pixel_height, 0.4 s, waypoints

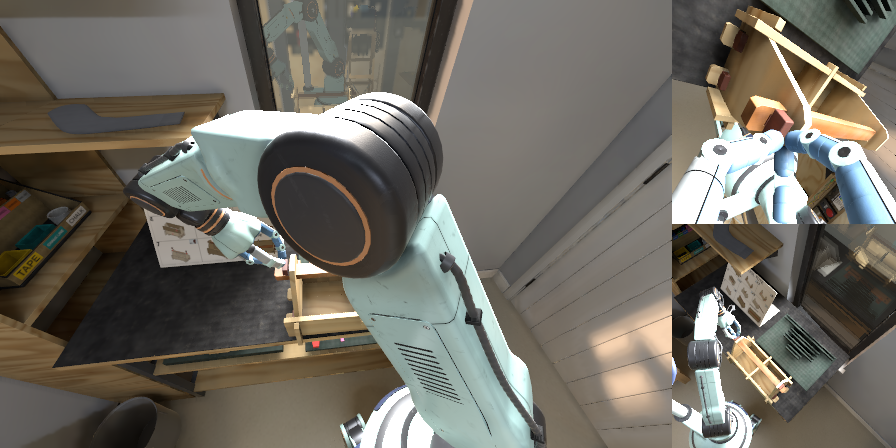R -130 432 308, 56 83 5, 83 -56 8, 3, tips 0 -9 146, 7 6 146, -9 5 146. Base. Camera 696, 0 72 70, 100 0 0

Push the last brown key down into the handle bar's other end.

R267254282500500500521t500490501i510504501m492505501 B500500500
